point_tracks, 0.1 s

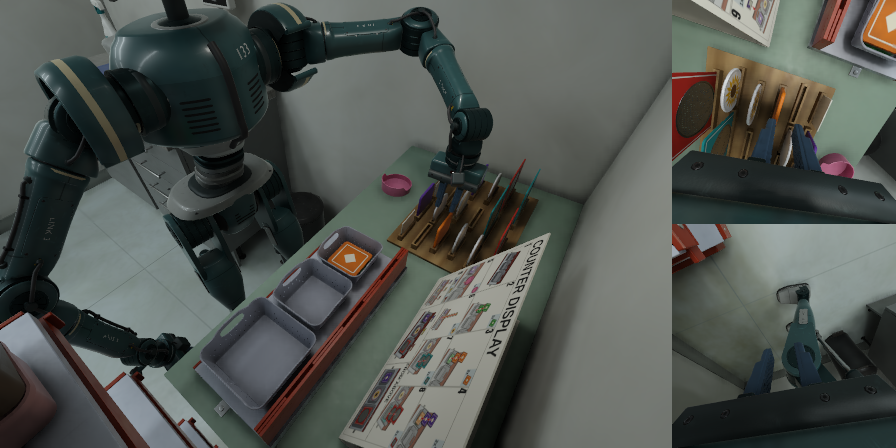R -415 386 965, 26 39 88, -72 -54 45, 30. L 268 -49 799, -1 71 70, -84 -39 38, 24. Base. Camera 1509, -3 -70 -71
0: (164.8, 352.4, 0.859)
1: (198.5, 360.3, 0.954)
2: (189.6, 348.2, 0.976)
10: (458.8, 161.4, 0.714)
11: (436.5, 199.6, 0.807)
12: (453.9, 206.3, 0.790)
base: (0.000, 0.000, 0.000)

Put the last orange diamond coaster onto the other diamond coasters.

10: (460.0, 166.5, 0.724)
11: (439.9, 203.3, 0.819)
12: (456.7, 210.3, 0.800)
